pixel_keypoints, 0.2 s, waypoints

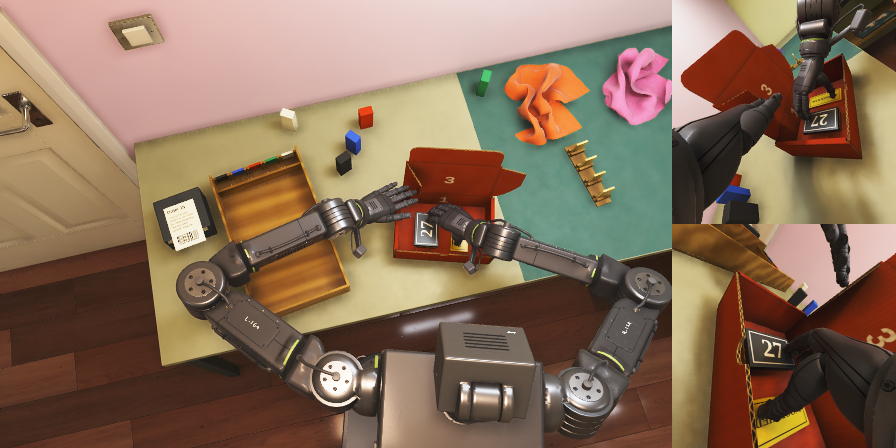R 263 16 1477, -8 19 98, -73 -68 7, 76, tips 13 -5 104, 18 83 105, 4 84 105, -11 84 102, -24 84 88. L 111 -11 1392, 16 24 96, -83 55 0, 25, tips 47 -87 62, 23 -120 81, 4 -130 84, -15 -122 82, -33 -105 70. Base. Camera 1448, -5 -31 -95

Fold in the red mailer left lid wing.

R618495508621531506590489508t503500500i500500500m499499501r500500500l500500500 L527463504525490503541481502t501500501i501500500m499500500r500500500l500500500 B500500500
